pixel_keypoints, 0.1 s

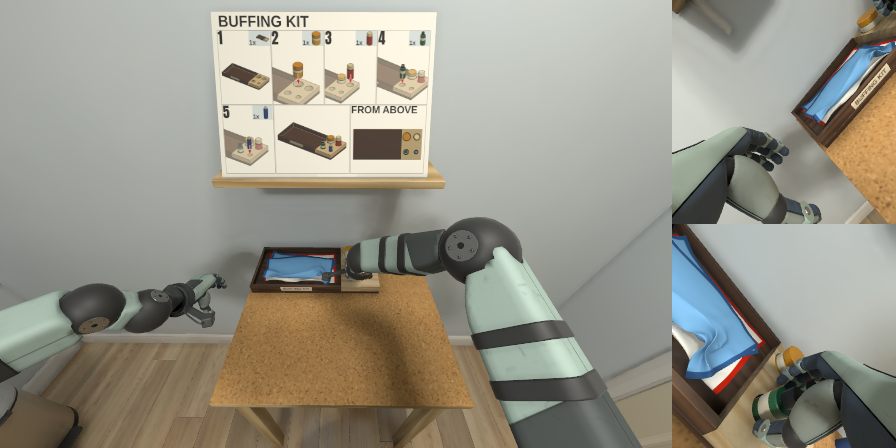R 45 153 735, 0 70 72, 0 -72 69, 43, tips 13 11 104, 18 67 105, 3 67 105, -11 67 102. L -308 193 580, 1 66 75, -1 75 -66, 60, tips 13 -3 105, 18 -75 106, 3 -75 106, -11 -75 102. Base. Head 0 38. Camera 634, 0 -79 -62

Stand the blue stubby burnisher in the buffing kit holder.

R514532495513581491513553500t500500500i500500500m500499500r500501500 L358575500376631505385590496t500499500i500500500m500500500r500500500 B500500500 E499501
